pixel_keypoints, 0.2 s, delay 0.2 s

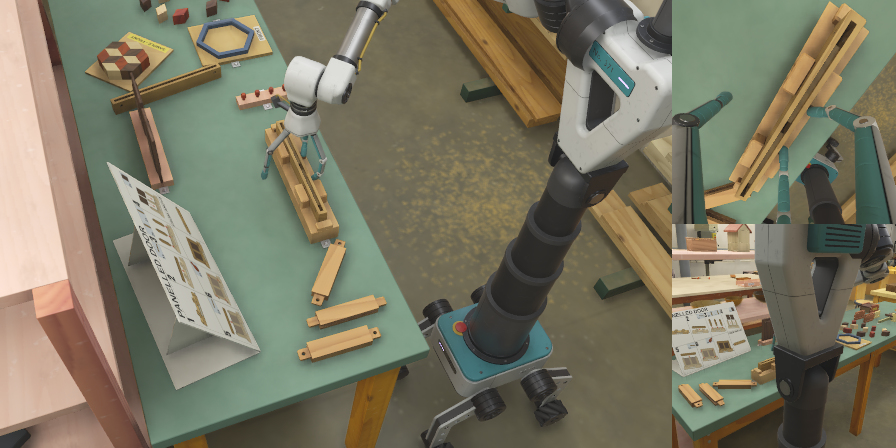R -89 -142 1710, -8 59 80, 93 -25 28, 109, tips 0 -93 199, 40 23 200, -37 21 202. Base. Camera 1374, 6 -59 -80

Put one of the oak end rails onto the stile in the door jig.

R466355480438417480489398482t500499500i500499500m497503498 B500500500
